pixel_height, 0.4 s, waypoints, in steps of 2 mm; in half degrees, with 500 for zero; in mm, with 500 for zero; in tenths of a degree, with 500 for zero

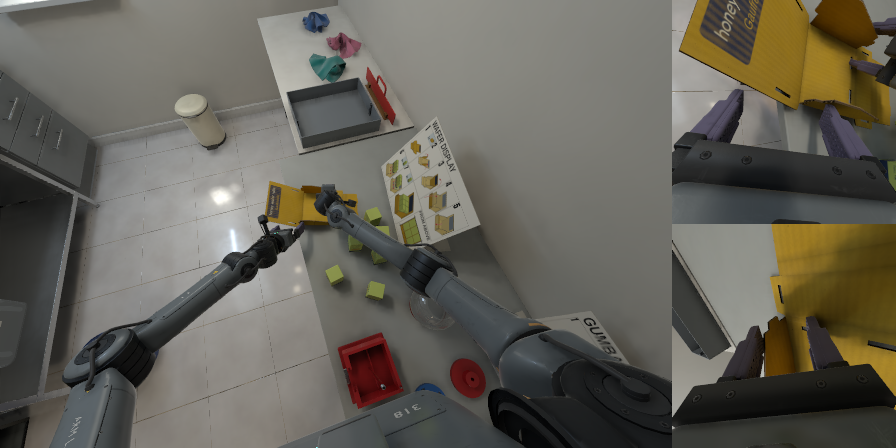R -27 801 488, 1 77 64, 1 64 -77, 52. L -176 792 330, 19 69 70, 96 -27 1, 92. Base. Camera 1616, 0 92 40, 100 0 0

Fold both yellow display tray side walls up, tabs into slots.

R329195401500499500505 L292225415502499514482 B500500500
